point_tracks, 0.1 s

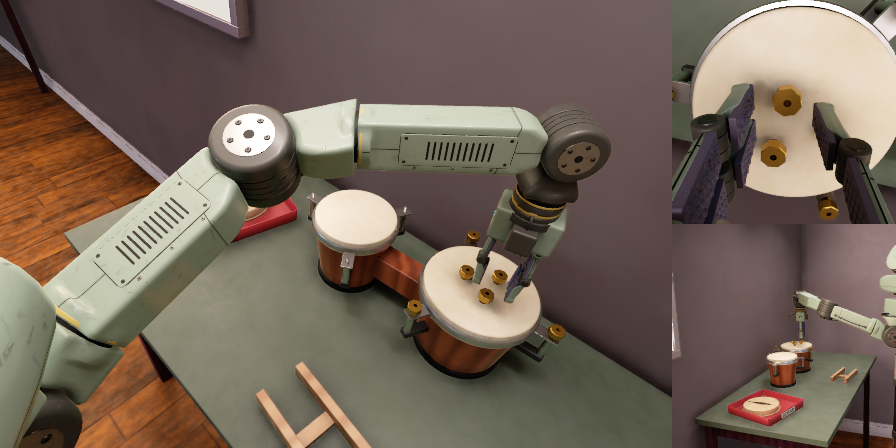R 254 87 625, -6 74 67, -88 -36 31, 40. Base. Camera 697, 7 -73 -68
0: (525.1, 221.8, 0.544)
1: (515.4, 285.8, 0.615)
2: (477.0, 270.6, 0.634)
base: (0.000, 0.000, 0.000)

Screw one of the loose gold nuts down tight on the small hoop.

0: (524.2, 222.8, 0.547)
1: (514.0, 285.9, 0.619)
2: (476.0, 270.7, 0.637)
